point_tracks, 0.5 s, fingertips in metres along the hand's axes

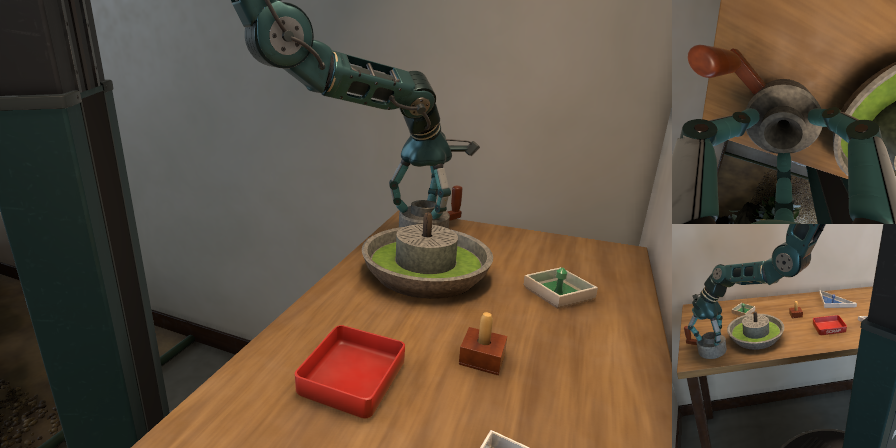R 182 -38 1002, 2 93 37, -55 32 -78, 65, tips 0 -42 152, 35 20 153, -35 20 153. Base. Camera 399, -1 -93 -37
0: (425.5, 147.5, 0.958)
1: (430.5, 198.9, 1.035)
2: (413.9, 210.6, 0.969)
3 thumb: (0.000, -0.042, 0.152)
4 index: (0.035, 0.020, 0.153)
5 middle: (-0.035, 0.020, 0.153)
base: (0.000, 0.000, 0.000)

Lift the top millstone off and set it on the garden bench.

0: (425.9, 139.6, 0.952)
1: (431.1, 191.8, 1.030)
2: (413.7, 203.5, 0.962)
3 thumb: (0.000, -0.040, 0.152)
4 index: (0.036, 0.021, 0.152)
5 middle: (-0.036, 0.021, 0.152)
